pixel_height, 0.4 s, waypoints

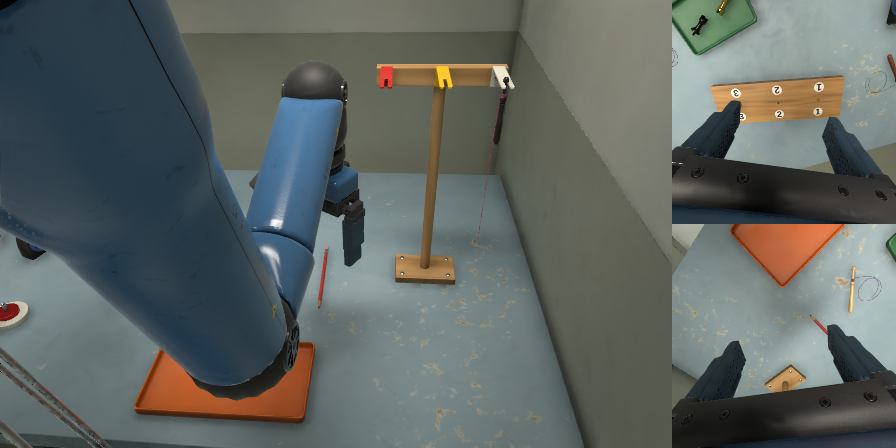R -33 459 601, 0 100 0, -78 0 62, 94. L -382 459 890, 0 100 0, -78 0 62, 94. Base. Camera 661, -2 58 81, 100 3 0

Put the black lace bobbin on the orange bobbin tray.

R324240202500500500500 L143153202500500500500 B463557500
